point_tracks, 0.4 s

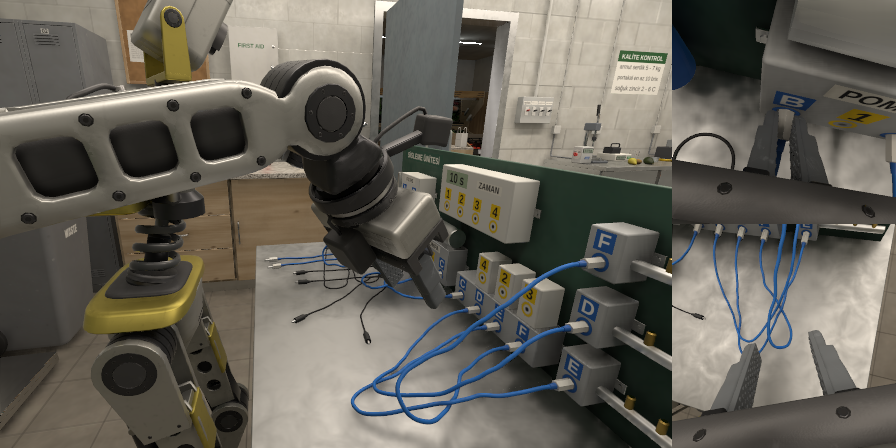R 78 61 357, 46 68 57, 60 24 -77, 45. L 234 93 998, 64 69 35, 22 28 -94, 12. Base. Camera 445, 1 -96 -29
0: (361.8, 199.4, 0.289)
1: (387.8, 271.4, 0.382)
2: (436.3, 294.8, 0.332)
10: (391.7, 226.9, 0.956)
11: (418.1, 257.2, 0.983)
12: (413.3, 253.1, 1.014)
base: (0.000, 0.000, 0.000)

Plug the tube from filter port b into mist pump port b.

0: (361.6, 199.4, 0.288)
1: (387.7, 271.4, 0.382)
2: (436.1, 294.7, 0.332)
10: (390.9, 226.5, 0.955)
11: (418.6, 258.1, 0.974)
12: (411.1, 251.7, 1.021)
